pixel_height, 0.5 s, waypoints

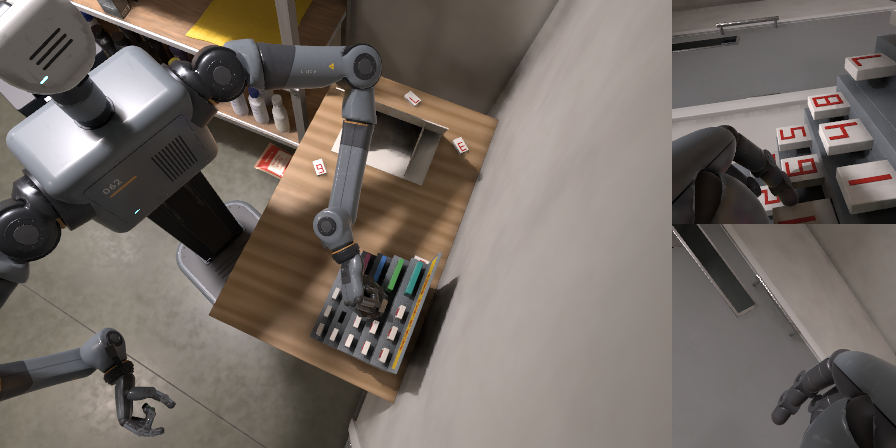R -395 1030 -130, 93 21 -29, -26 -14 -95, 23, tips 16 19 123, 26 74 125, 6 44 75, -13 40 67. L 103 964 117, 79 49 -37, 32 19 93, 14, tips 18 -25 123, 25 -67 125, 6 -45 64, -14 -43 57. Base. Camera 1145, 0 95 31, 100 0 0

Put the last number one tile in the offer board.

R162416116500500500501t500500500i500500500m500500500r500500500 L378304177500500500486t499492498i499508498m500500500r500500500 B500500500
